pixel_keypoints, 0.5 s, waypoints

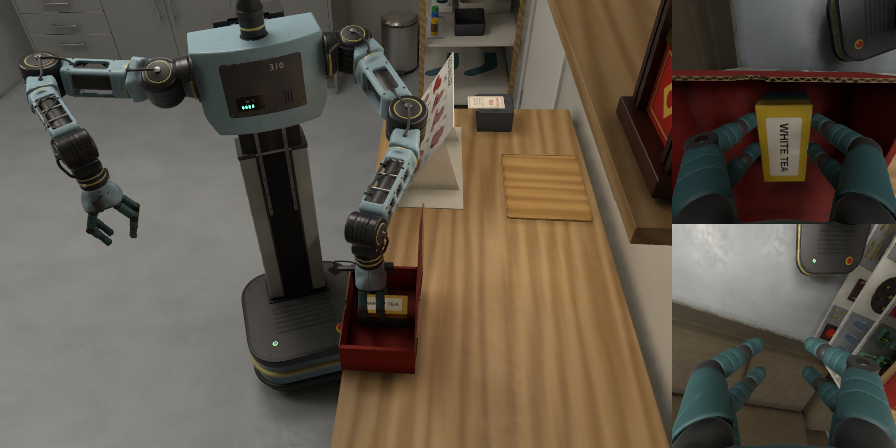R -493 18 1296, 18 78 60, 96 -27 6, 41, tips 18 -28 131, 19 29 131, -19 29 131, -19 -28 131. L 88 177 1271, 13 75 65, 12 -66 74, 50, tips 19 33 131, 19 -33 131, -19 -33 131, -19 34 131. Base. Camera 1033, -8 -75 -66

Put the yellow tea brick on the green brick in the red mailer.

R263446500273514500297506500t500500500m500500500r500500500 L534560501540602497538630505t500498500i500503500m500503500r500497500 B500500500
